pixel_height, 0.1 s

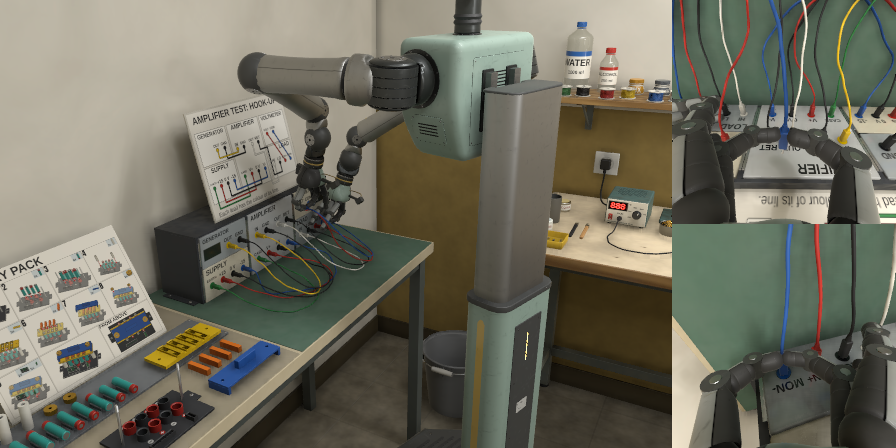R -39 771 2017, -31 95 -9, -51 -25 -83, 0, tips 0 -10 129, 23 89 139, 0 5 131, -23 89 140. L -111 636 1789, -20 97 13, -58 -1 -82, 5, tips 0 12 128, 23 -78 145, 0 -11 131, -23 -84 143. Base. Camera 815, -1 36 93, 100 3 0

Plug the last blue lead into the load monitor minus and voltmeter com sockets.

R330212084501508500507t500494500i500512491m500509499r500512491 L304208178500500500495t500482487i500499500m500528478r500496497 B501500501
